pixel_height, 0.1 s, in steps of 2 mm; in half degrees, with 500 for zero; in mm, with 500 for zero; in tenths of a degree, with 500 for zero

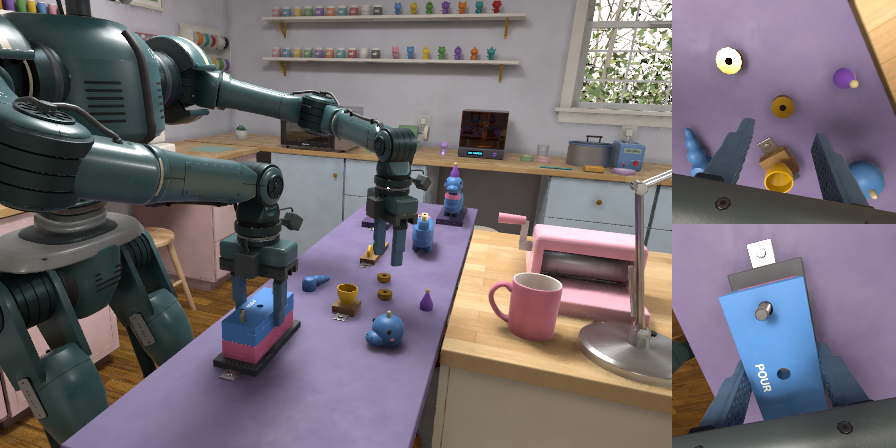R -110 353 676, 0 100 0, 94 0 -34, 56. L 109 316 858, 0 100 0, 42 0 -91, 54. Base. Camera 1212, 1 29 96, 100 -3 0

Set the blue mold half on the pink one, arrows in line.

R259312429500500500514 L387253448 B500500500
